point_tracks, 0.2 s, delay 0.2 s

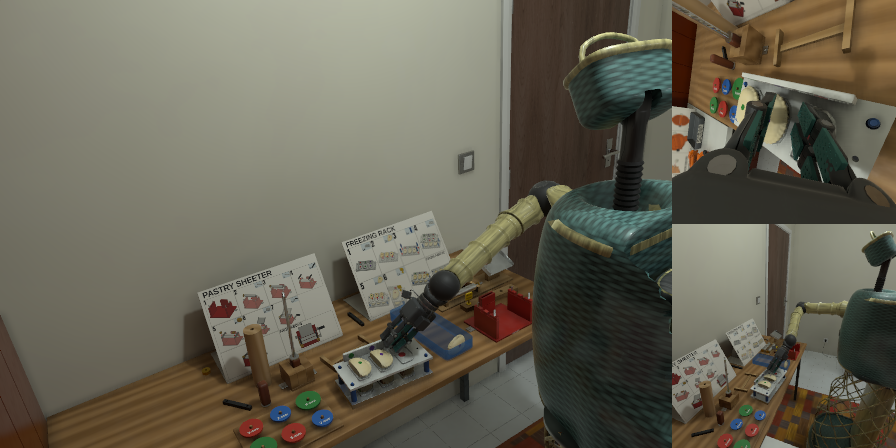R 168 347 1526, -62 74 26, 74 44 50, 32. Base. Camera 1046, -11 -92 -39
0: (417.8, 311.5, 1.495)
1: (385.2, 336.8, 1.513)
2: (397.2, 342.4, 1.540)
base: (0.000, 0.000, 0.000)

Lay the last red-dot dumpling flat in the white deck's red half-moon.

0: (414.2, 312.6, 1.491)
1: (381.5, 337.9, 1.509)
2: (393.7, 343.5, 1.535)
